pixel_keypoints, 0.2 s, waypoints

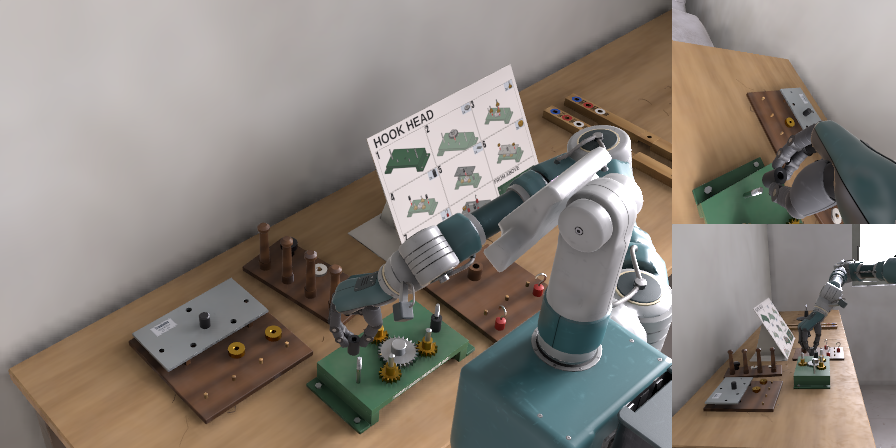R 29 188 1555, -3 76 65, -97 -17 16, 11, tips 15 31 124, 24 59 125, 6 55 125, -10 42 57, -22 41 51. Base. Camera 1300, 2 -76 -65

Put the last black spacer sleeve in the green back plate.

R524597503528677503516674502t501509498i499496499m500495498r499501499l501499501 B500499500
